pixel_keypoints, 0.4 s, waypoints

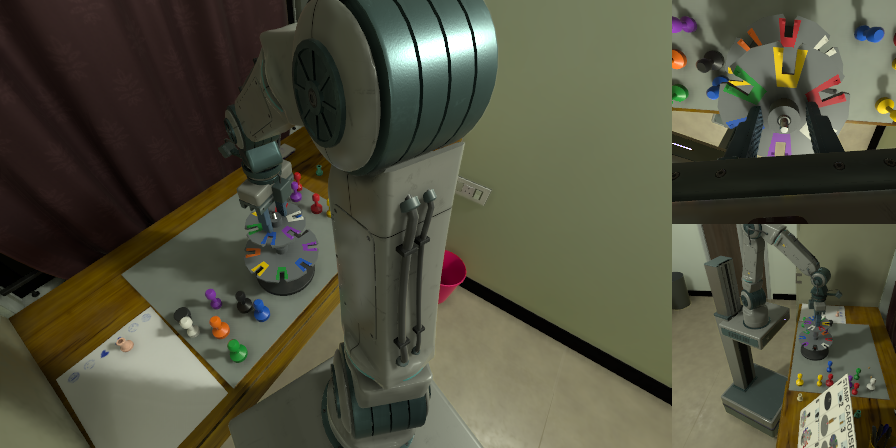R -131 -12 662, 1 66 75, 46 -67 58, 42. Base. Camera 697, 0 -66 -75

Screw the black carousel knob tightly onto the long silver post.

R421403453424492451440458464 B500500500
